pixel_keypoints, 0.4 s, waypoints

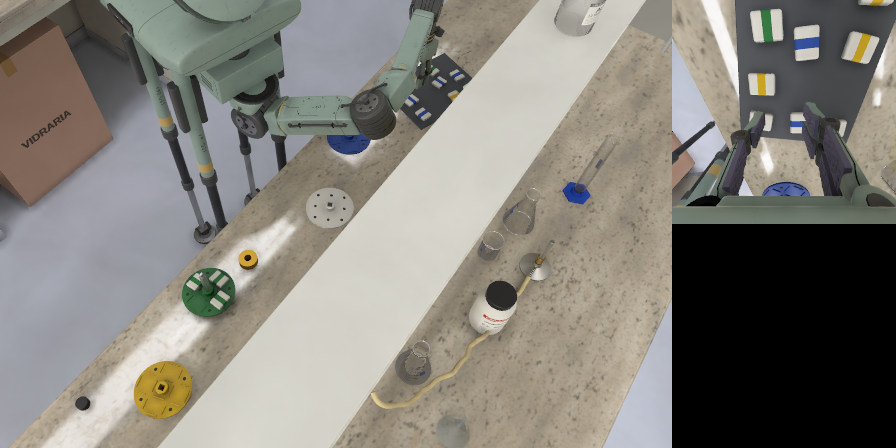R 237 -446 1728, -3 52 85, 65 66 -38, 48. Base. Camera 2219, 2 -52 -86

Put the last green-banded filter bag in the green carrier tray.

R601207536587245533603262534
